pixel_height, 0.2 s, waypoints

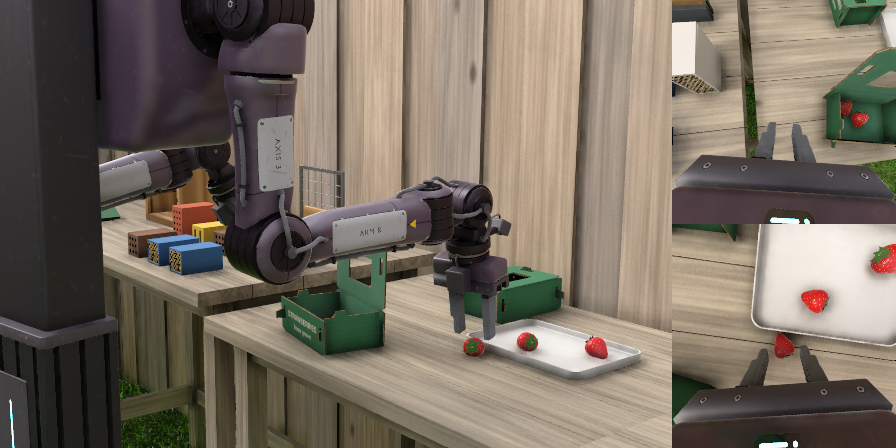R 221 432 1444, 11 98 14, 76 0 -65, 45. L -132 349 1685, 45 87 21, 43 0 -90, 22. Base. Camera 480, 0 18 98, 100 0 0

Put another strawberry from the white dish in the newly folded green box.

R473338029500499500497 L263245131 B500500500
